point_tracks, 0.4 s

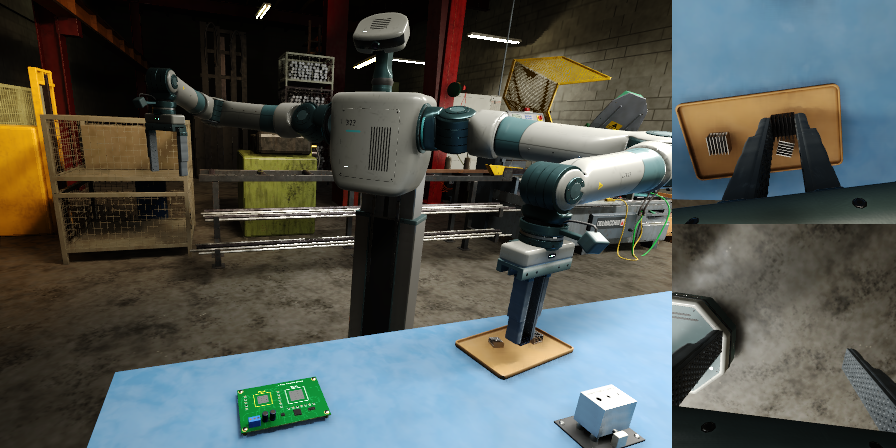R -521 -169 1132, -5 96 27, -86 -17 48, 128. L 322 190 636, -5 96 27, -88 8 -47, 24. Camera 392, 5 -96 -26
0: (164.6, 128.9, 1.100)
1: (183.4, 171.2, 1.097)
2: (152.8, 166.3, 1.167)
10: (532.8, 267.8, 0.603)
11: (511.0, 334.3, 0.626)
12: (527.2, 328.7, 0.646)

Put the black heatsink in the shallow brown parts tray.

0: (164.7, 128.9, 1.101)
1: (183.5, 171.1, 1.097)
2: (152.9, 166.3, 1.168)
10: (530.1, 275.9, 0.607)
11: (513.1, 340.4, 0.634)
12: (520.5, 337.8, 0.643)
